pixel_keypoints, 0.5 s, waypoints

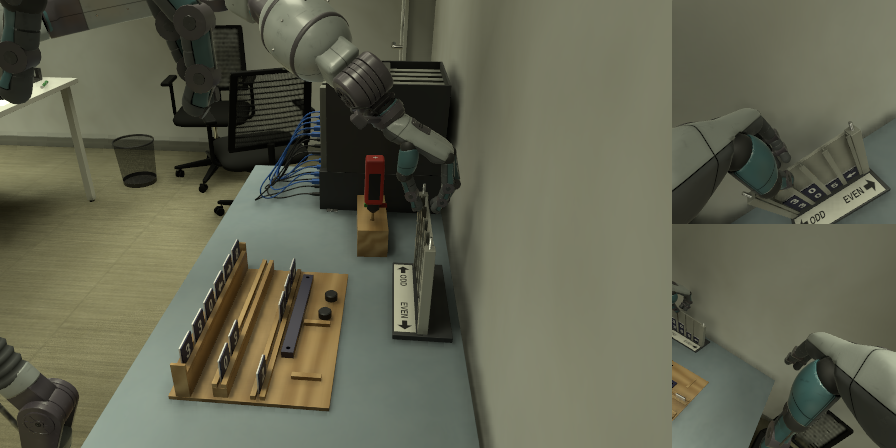R -170 -104 395, 0 88 47, 100 4 -7, 119, tips 21 -14 152, 30 130 154, 6 130 155. L 172 -42 1009, 6 89 46, -99 -1 15, 14, tips 21 -41 153, 29 -76 155, 5 -75 155. Base. Camera 1433, 0 -88 -47

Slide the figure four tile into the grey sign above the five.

R233085500t500500500 L590364492579455494600456492t500500500i501500500m500500500 B500500500
